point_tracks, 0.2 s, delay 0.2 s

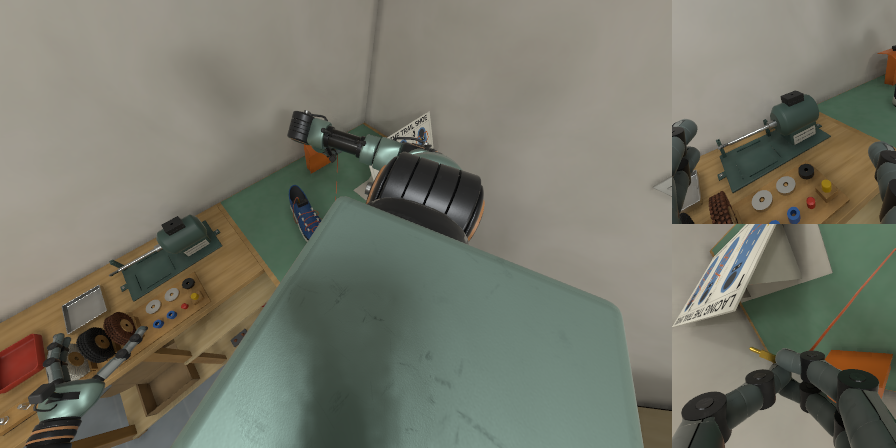R 9 -280 820, 43 -8 90, -77 49 41, 0, tips 0 -3 144, 12 2 146, -12 1 145. L -538 260 514, -20 -71 68, 97 -2 26, 126, tips 0 75 145, 12 -74 147, -12 -74 147. Base. Head -62 57. Camera 1649, 0 -54 -84
0: (321.6, 138.2, 0.712)
1: (339.5, 144.9, 0.816)
2: (335.3, 148.3, 0.825)
3: (0.000, -0.003, 0.144)
4: (0.012, 0.002, 0.146)
5: (-0.012, 0.001, 0.145)
10: (68.8, 401.6, 0.433)
11: (138.8, 331.8, 0.533)
12: (60.1, 341.3, 0.496)
13: (0.000, 0.075, 0.145)
14: (0.012, -0.074, 0.147)
15: (-0.012, -0.074, 0.147)
base: (0.000, 0.000, 0.000)
head: (-1.089, 0.998)

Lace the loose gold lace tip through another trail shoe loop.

0: (327.6, 164.5, 0.754)
1: (346.5, 172.0, 0.853)
2: (341.8, 172.7, 0.863)
3: (0.000, 0.013, 0.135)
4: (0.012, -0.010, 0.139)
5: (-0.012, -0.011, 0.139)
10: (68.8, 401.6, 0.433)
11: (138.8, 331.8, 0.533)
12: (60.1, 341.3, 0.495)
head: (-1.087, 0.999)
